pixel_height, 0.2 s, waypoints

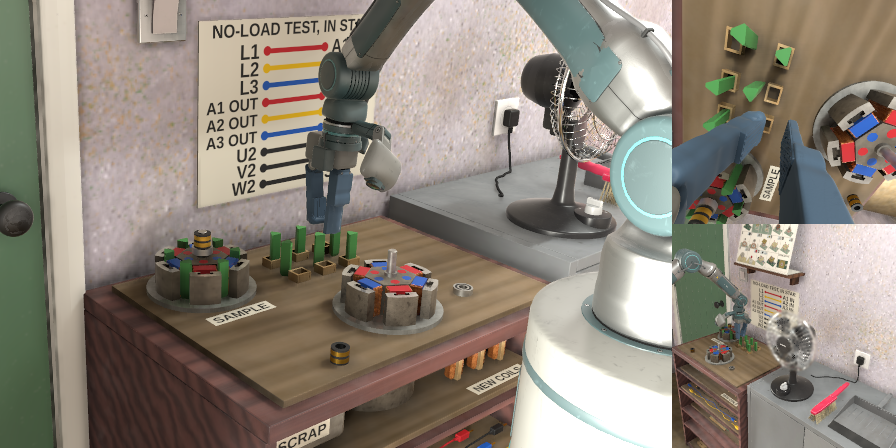R 20 495 1376, -6 100 -6, 67 0 -74, 22. Camera 604, 2 34 94, 100 -6 0

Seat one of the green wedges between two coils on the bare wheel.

R296221103505500496500
